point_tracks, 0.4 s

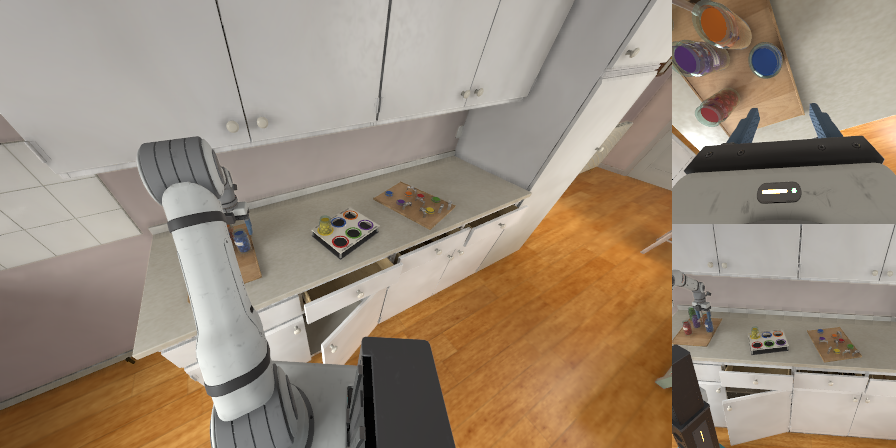R -364 31 839, 1 76 65, 98 -13 14, 73. Base. Head -87 41. Camera 742, 0 -76 -66
0: (227.6, 205.5, 0.761)
1: (224.9, 233.0, 0.833)
2: (250.6, 229.8, 0.846)
base: (0.000, 0.000, 0.000)
head: (-1.517, 0.714)

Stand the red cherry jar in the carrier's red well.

0: (196.6, 213.5, 0.743)
1: (196.4, 241.8, 0.812)
2: (223.5, 236.9, 0.830)
